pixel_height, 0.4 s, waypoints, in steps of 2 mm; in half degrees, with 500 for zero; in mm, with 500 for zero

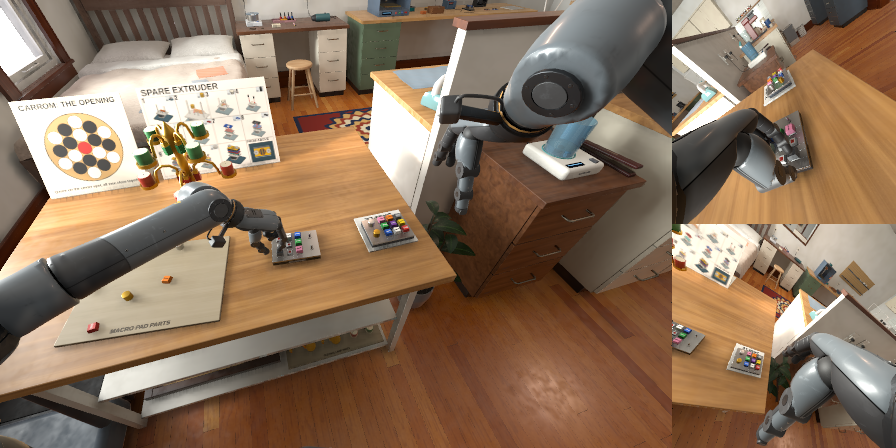R 183 263 352, 0 100 0, 7 0 100, 96, tips 17 -13 122, 29 106 123, 6 107 125, -18 107 121. L -165 557 458, 5 100 0, -89 5 -45, 8, tips 17 -28 124, 25 -62 124, 6 -44 75, -13 -40 66. Camera 1405, 0 72 70, 100 0 0

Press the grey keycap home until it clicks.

R450178571500500500500 L270246425498500503504t500499500i501492502m500500500r500500500
